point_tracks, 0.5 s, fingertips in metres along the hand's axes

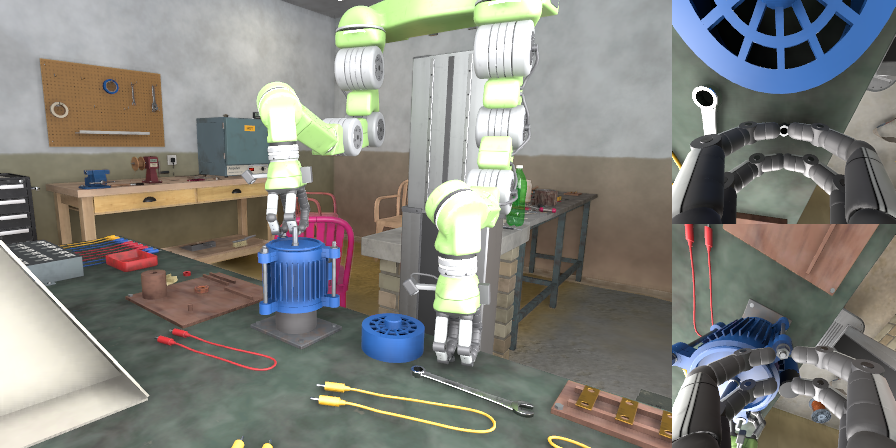R -90 22 878, 8 98 17, 19 -18 97, 15, tips 18 -15 131, 18 16 130, -18 15 130, -18 -15 130. L 205 226 721, 6 99 15, 47 -16 87, 6, tips 19 11 131, 18 -12 131, -18 -6 131, -18 6 130. Base. Camera 356, 1 -98 -18
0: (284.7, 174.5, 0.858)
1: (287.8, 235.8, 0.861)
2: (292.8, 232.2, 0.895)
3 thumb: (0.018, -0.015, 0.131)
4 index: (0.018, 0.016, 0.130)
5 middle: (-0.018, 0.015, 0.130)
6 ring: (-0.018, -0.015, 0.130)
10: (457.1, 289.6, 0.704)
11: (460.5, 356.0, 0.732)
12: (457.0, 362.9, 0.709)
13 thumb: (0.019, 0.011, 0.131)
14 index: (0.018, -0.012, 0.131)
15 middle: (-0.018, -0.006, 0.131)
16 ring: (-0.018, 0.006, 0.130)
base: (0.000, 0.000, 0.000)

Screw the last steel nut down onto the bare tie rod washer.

0: (283.6, 174.1, 0.865)
1: (294.3, 233.2, 0.885)
2: (281.3, 231.1, 0.905)
4 index: (0.018, 0.015, 0.130)
10: (457.1, 289.7, 0.703)
11: (460.1, 357.0, 0.729)
12: (457.4, 362.2, 0.712)
13 thumb: (0.019, 0.007, 0.128)
14 index: (0.018, -0.005, 0.126)
15 middle: (-0.018, 0.000, 0.127)
16 ring: (-0.018, -0.001, 0.127)
